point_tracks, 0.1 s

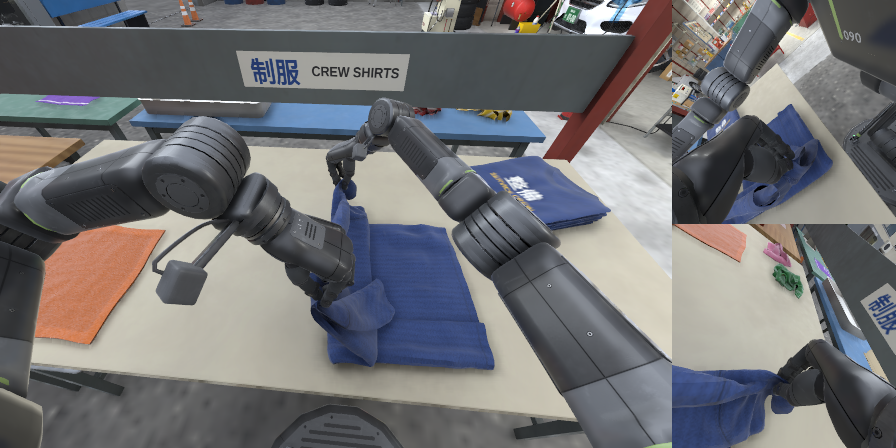R 14 -107 693, 1 67 74, -87 -36 34, 0, tips 15 37 126, 21 53 126, 5 52 126, -12 48 122, -28 49 109. L -18 99 365, 0 67 74, -100 -7 6, 0, tips 14 -40 124, 23 -51 126, 3 -51 126, -13 -48 121, -27 -49 109. Base. Head 5 44. Camera 1353, -1 -67 -74
0: (340.5, 141.8, 0.604)
1: (343.6, 183.8, 0.690)
2: (336.9, 181.5, 0.696)
3: (0.015, 0.037, 0.126)
4: (0.021, 0.053, 0.126)
5: (0.005, 0.052, 0.126)
6: (-0.012, 0.048, 0.122)
7: (-0.028, 0.049, 0.109)
10: (317.6, 240.1, 0.276)
11: (314.8, 293.2, 0.366)
12: (329.1, 294.4, 0.365)
13: (0.014, -0.040, 0.124)
14: (0.023, -0.051, 0.126)
15: (0.003, -0.051, 0.126)
16: (-0.013, -0.048, 0.121)
17: (-0.027, -0.049, 0.109)
base: (0.000, 0.000, 0.000)
head: (0.085, 0.766)

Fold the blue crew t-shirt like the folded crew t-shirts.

0: (340.1, 141.9, 0.604)
1: (343.2, 183.9, 0.690)
2: (336.6, 181.5, 0.697)
3: (0.022, 0.086, 0.096)
4: (0.018, 0.025, 0.112)
5: (0.005, 0.037, 0.118)
6: (-0.012, 0.047, 0.122)
10: (316.3, 240.0, 0.276)
11: (313.8, 293.1, 0.366)
12: (328.0, 294.3, 0.365)
13: (0.022, -0.084, 0.097)
14: (0.017, -0.023, 0.111)
15: (0.005, -0.038, 0.118)
17: (-0.028, -0.049, 0.109)
base: (0.001, 0.053, 0.002)
